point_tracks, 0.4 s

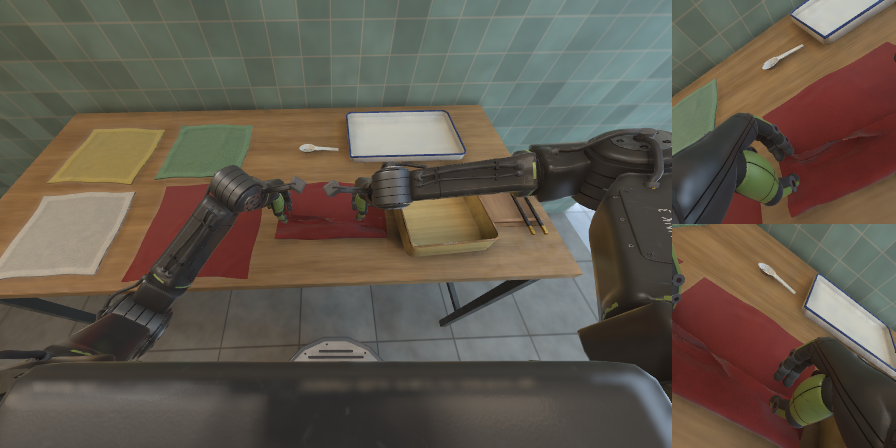R 59 -33 637, -10 58 81, -3 -81 58, 18, tips 15 31 124, 23 63 125, 6 63 125, -10 40 66, -22 39 60. L -133 -29 641, 15 59 79, 4 80 -60, 23, tips 15 -28 124, 24 -66 125, 6 -66 125, -10 -40 66, -21 -39 60. Base. Head 0 57. Camera 575, 0 -54 -84
0: (367.1, 176.4, 0.540)
1: (358.3, 216.1, 0.626)
2: (357.1, 204.7, 0.648)
3: (0.015, 0.031, 0.124)
4: (0.023, 0.063, 0.125)
5: (0.006, 0.063, 0.125)
6: (-0.010, 0.040, 0.066)
7: (-0.022, 0.039, 0.060)
10: (267.4, 178.0, 0.546)
11: (283.4, 218.5, 0.628)
12: (284.9, 205.7, 0.654)
13: (0.015, -0.028, 0.124)
14: (0.024, -0.066, 0.125)
15: (0.006, -0.066, 0.125)
16: (-0.010, -0.040, 0.066)
17: (-0.021, -0.039, 0.060)
base: (0.000, 0.000, 0.000)
head: (-0.002, 0.999)

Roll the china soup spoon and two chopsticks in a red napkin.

0: (359.2, 197.2, 0.520)
1: (349.7, 229.8, 0.617)
2: (348.9, 216.6, 0.634)
3: (0.015, 0.030, 0.124)
4: (0.023, 0.064, 0.125)
5: (0.006, 0.064, 0.125)
6: (-0.010, 0.041, 0.065)
7: (-0.021, 0.039, 0.059)
10: (260.8, 196.5, 0.529)
11: (279.9, 232.4, 0.618)
12: (281.3, 218.1, 0.641)
16: (-0.010, -0.041, 0.065)
